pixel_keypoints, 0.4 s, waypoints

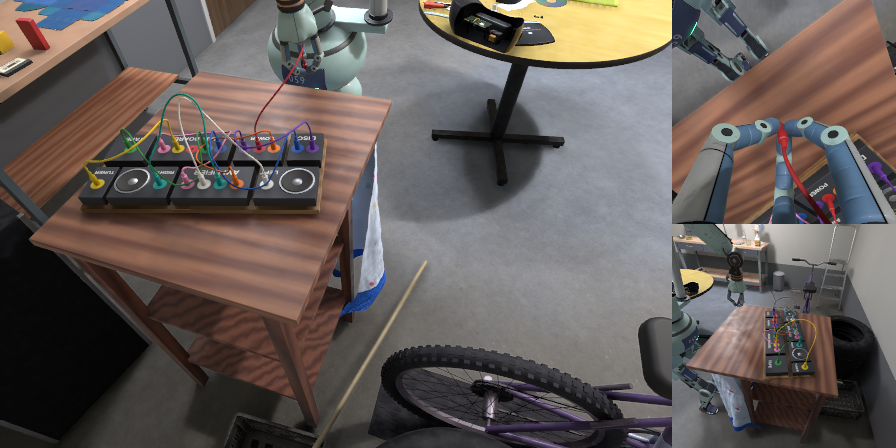R -73 -371 950, 13 56 82, 14 81 -57, 5, tips 0 -14 145, 8 4 144, -8 5 144. Base. Camera 1478, -5 -63 -77

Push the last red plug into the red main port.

R409191484423269475426273479t500515491i482491488m518489487 B500500500
